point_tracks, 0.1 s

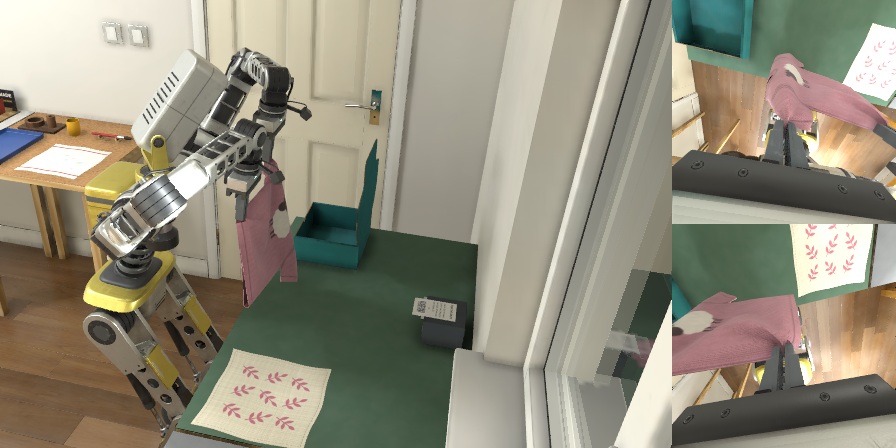R -227 -24 1512, -17 83 53, -23 49 -84, 5. L -179 -177 1645, -16 84 53, -22 49 -84, 5. Base. Camera 1124, 5 -86 -51
0: (244.7, 168.7, 1.448)
1: (241.9, 210.3, 1.522)
2: (238.2, 215.3, 1.501)
10: (271.2, 112.3, 1.582)
11: (264.7, 157.0, 1.635)
12: (267.6, 153.2, 1.655)
base: (0.000, 0.000, 0.000)

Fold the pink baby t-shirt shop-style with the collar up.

0: (243.2, 169.9, 1.450)
1: (236.1, 209.8, 1.525)
2: (232.0, 215.1, 1.503)
10: (269.8, 113.3, 1.584)
11: (259.0, 156.7, 1.637)
12: (262.4, 152.7, 1.660)
